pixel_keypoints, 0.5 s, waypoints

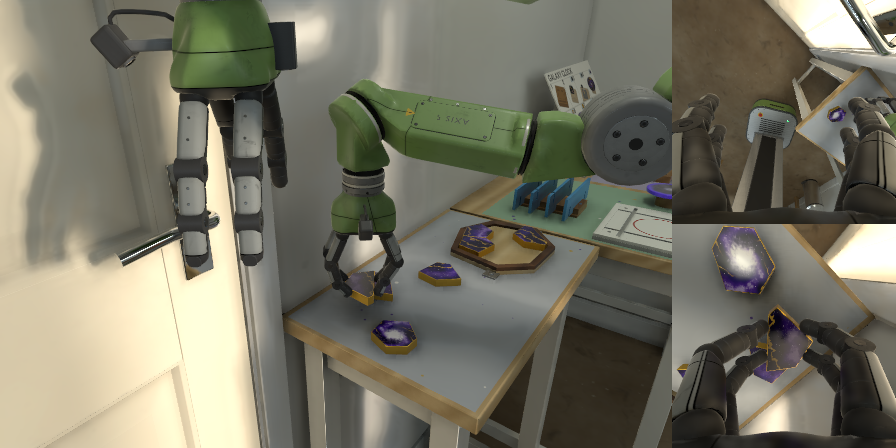R 41 88 727, 2 91 41, -100 2 -1, 30, tips 19 -22 147, 18 24 147, -18 28 147, -18 -27 147. L -74 -16 382, 3 91 41, 2 -41 91, 126, tips 18 74 147, 18 -74 147, -18 -74 147, -18 74 147. Base. Camera 432, -2 -91 -41

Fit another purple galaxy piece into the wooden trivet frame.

R622444598627546585605543598t500504498i500496499m500493499r500506499 L391232501423425500389529501 B500500500
